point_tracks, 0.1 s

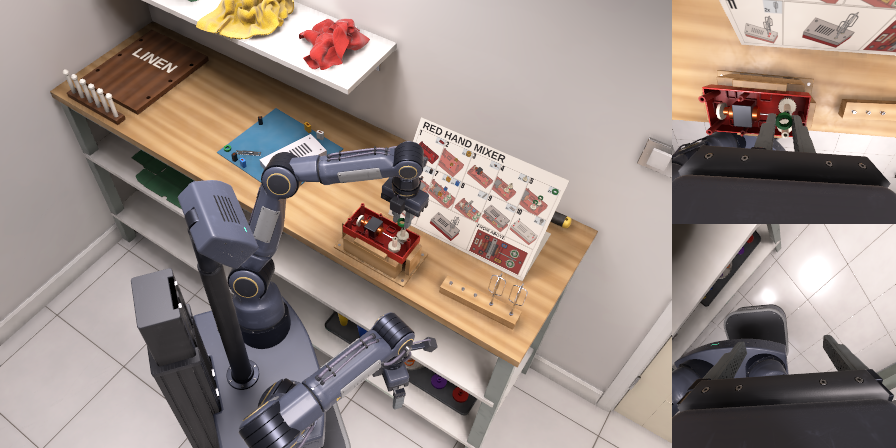R 121 363 1515, 2 62 79, 29 75 -59, 110. L 171 -10 1694, 1 62 79, 81 46 -37, 23. Base. Camera 1484, -2 -62 -79
0: (389.8, 356.1, 1.420)
1: (378.3, 355.2, 1.553)
2: (397.2, 405.4, 1.476)
10: (404.5, 188.8, 1.600)
11: (408.3, 223.0, 1.687)
12: (394.3, 215.5, 1.702)
base: (0.000, 0.000, 0.000)

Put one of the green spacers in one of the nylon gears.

0: (389.7, 356.1, 1.420)
1: (378.1, 355.3, 1.553)
2: (397.1, 405.4, 1.476)
10: (406.1, 194.0, 1.609)
11: (409.1, 227.4, 1.696)
12: (396.8, 220.8, 1.710)
